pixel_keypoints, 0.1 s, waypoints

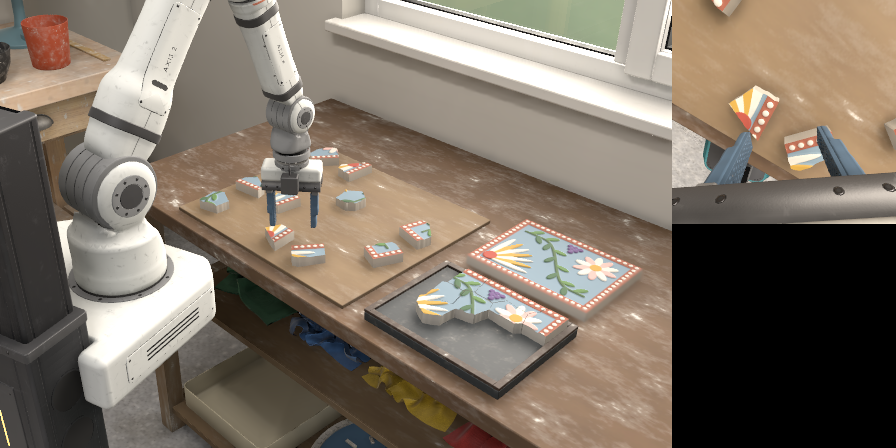R -83 -9 1598, 0 86 50, 100 4 -7, 68. Base. Camera 873, 1 -86 -51

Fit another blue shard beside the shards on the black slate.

R449408507428491502473488511 B500500500
